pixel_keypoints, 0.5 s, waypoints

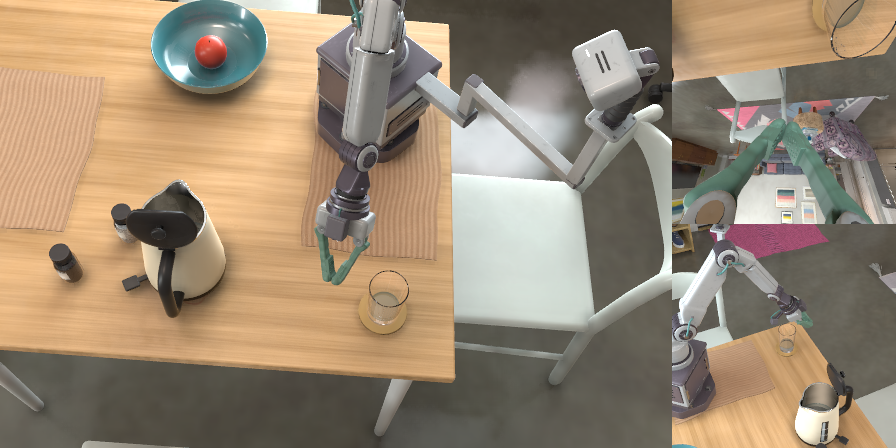R -3 84 1226, -17 88 44, 90 32 -28, 0. Camera 1351, 5 -48 -88

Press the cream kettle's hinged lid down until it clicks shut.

R384487432381571456392578455
